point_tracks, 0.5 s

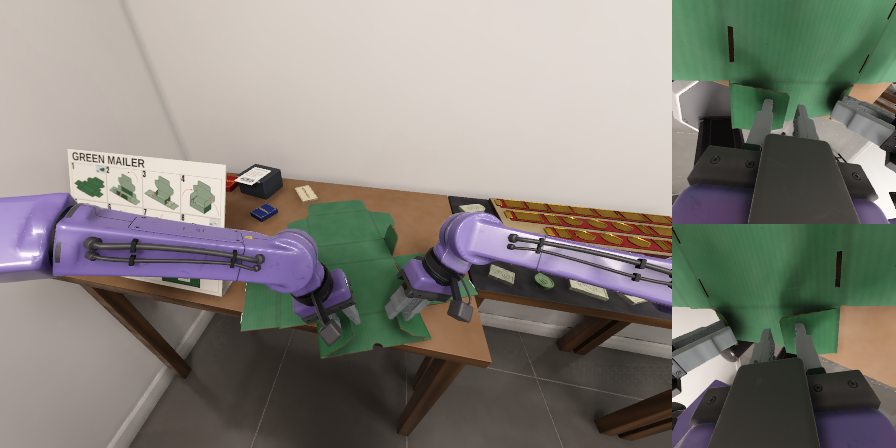R 129 177 498, -41 75 52, 90 23 38, 30. L 19 188 482, 41 66 63, 89 -42 -15, 30. Base. Camera 495, 0 -78 -63
0: (435.2, 271.7, 0.435)
1: (388.4, 308.5, 0.488)
2: (407.9, 310.8, 0.507)
10: (316.3, 288.4, 0.407)
11: (355.9, 313.6, 0.479)
12: (333.2, 322.9, 0.486)
base: (0.000, 0.000, 0.000)

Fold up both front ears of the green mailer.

0: (430.2, 277.3, 0.443)
1: (384.7, 312.9, 0.496)
2: (403.9, 315.0, 0.515)
10: (319.8, 293.1, 0.416)
11: (358.3, 317.0, 0.488)
12: (336.0, 326.0, 0.495)
